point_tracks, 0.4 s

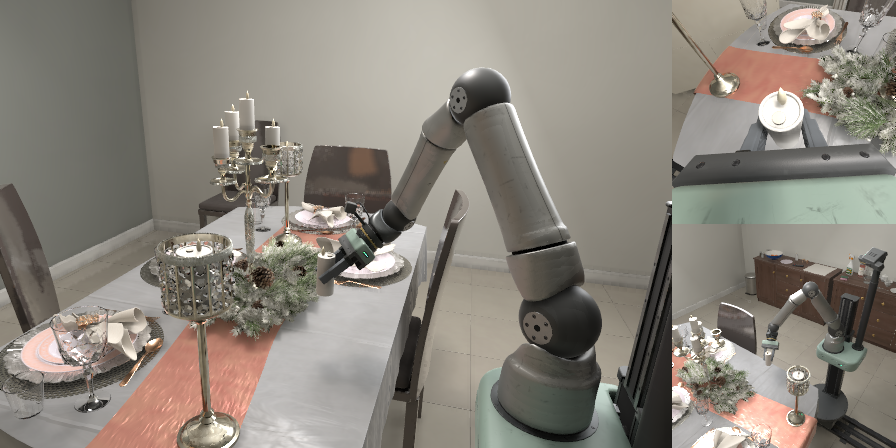R -30 115 1118, -79 61 4, -20 -31 93, 40. Base. Camera 680, 2 -95 -31
0: (363.3, 241.1, 1.113)
1: (324.5, 277.8, 1.090)
2: (320.1, 267.4, 1.145)
base: (0.000, 0.000, 0.000)

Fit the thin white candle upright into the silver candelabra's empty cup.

0: (355.1, 202.3, 1.101)
1: (311.2, 232.6, 1.109)
2: (314.3, 225.7, 1.156)
